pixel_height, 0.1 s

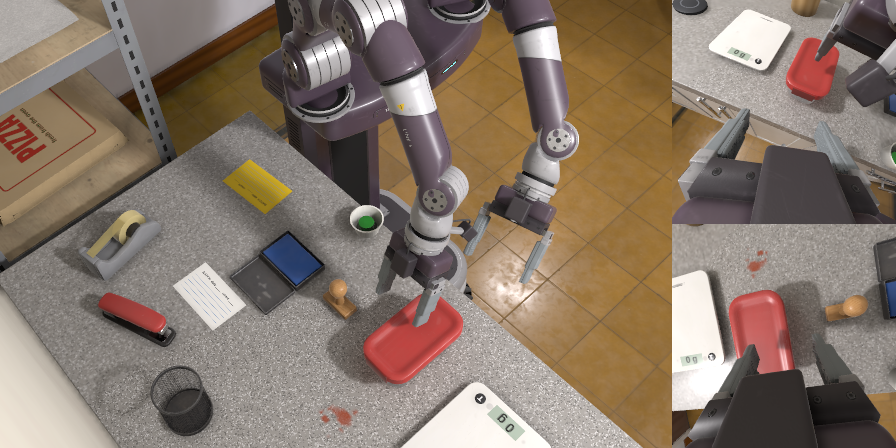R 45 1130 639, -27 91 -32, -65 7 75, 77. L 209 1125 708, -43 64 -63, -82 0 57, 94. Camera 1233, -5 82 58, 100 6 0

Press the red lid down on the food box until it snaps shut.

R401295118500500500517 L497261108
